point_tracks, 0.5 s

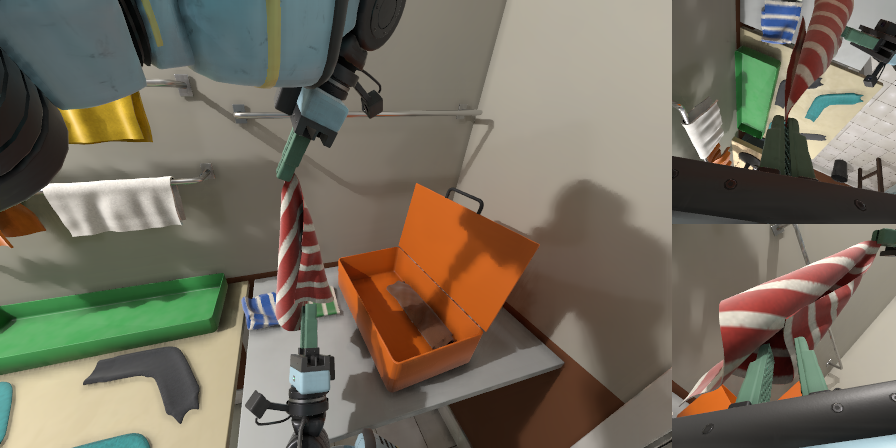R -53 170 436, -4 -89 45, 33 -44 -84, 23. L -75 -80 333, -48 71 52, 25 67 -70, 2. Base. Head -4 29. Camera 1349, 0 -88 -48
0: (306.9, 385.6, 0.382)
1: (305.5, 311.7, 0.454)
2: (310.5, 309.2, 0.418)
10: (320.5, 86.4, 0.271)
11: (285.3, 172.9, 0.326)
12: (284.0, 165.4, 0.341)
base: (0.000, 0.000, 0.000)
head: (-0.079, 0.502)

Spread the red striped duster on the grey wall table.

0: (305.9, 376.6, 0.377)
1: (304.6, 303.4, 0.450)
2: (309.6, 300.1, 0.414)
10: (320.6, 86.3, 0.271)
11: (285.5, 173.5, 0.324)
12: (283.9, 164.8, 0.342)
